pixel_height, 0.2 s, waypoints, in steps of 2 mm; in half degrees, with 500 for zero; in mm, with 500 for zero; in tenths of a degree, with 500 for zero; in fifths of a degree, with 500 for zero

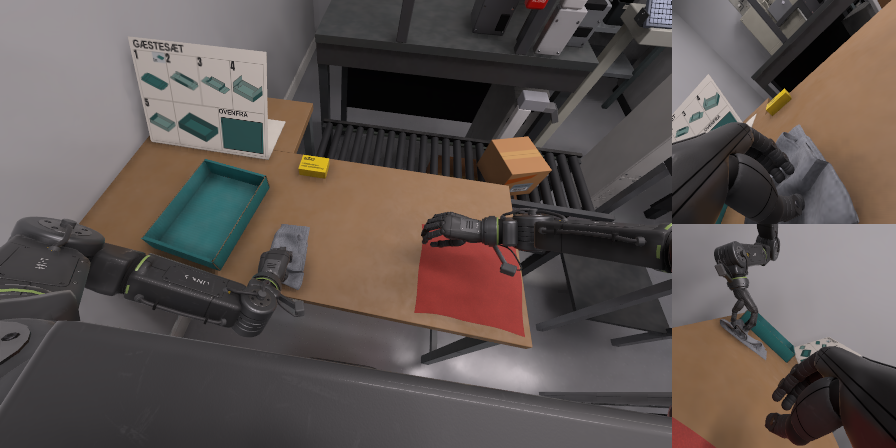R 225 590 307, -45 89 13, -85 -47 25, 12, tips 12 27 104, 18 51 105, 3 51 105, -11 52 102, -23 54 91. L -123 647 267, 3 95 30, -9 30 -95, 20, tips 12 -22 104, 18 -55 105, 3 -55 105, -11 -53 102, -23 -53 92. Base. Head 8 59. Camera 1472, 0 86 52, 100 0 0

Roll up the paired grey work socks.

R429240441500501500501t500500501i500500500m500500500r500500500l500500500 L286264411512500498493t500498500i500505500m500505500r500505500l500502500 B500500500
